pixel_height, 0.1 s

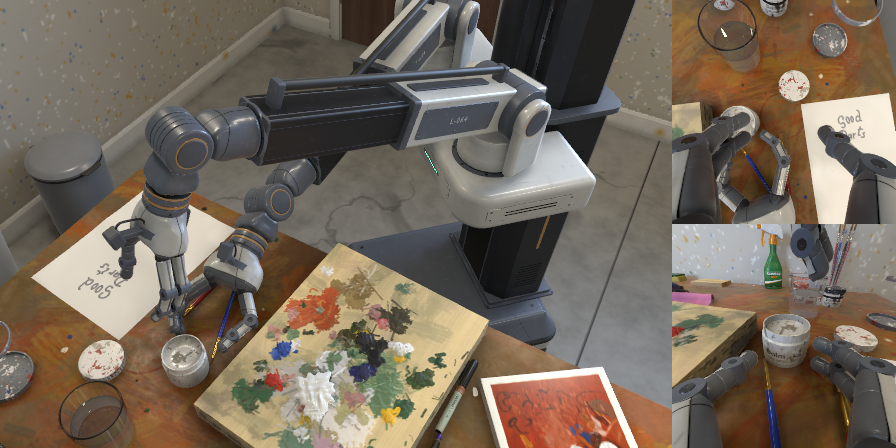R -209 805 507, -37 25 -89, -93 -10 36, 58, tips 0 -37 141, 12 39 145, -12 37 143. L -275 710 523, -33 91 -25, -70 -6 71, 74, tips 0 46 145, 12 -45 147, -12 -45 147. Camera 836, 0 74 67, 100 1 0

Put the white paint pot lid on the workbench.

R202333031500500500508t500495502i500503499m500505501 L144288126500500500501t500500500i500500500m500500500
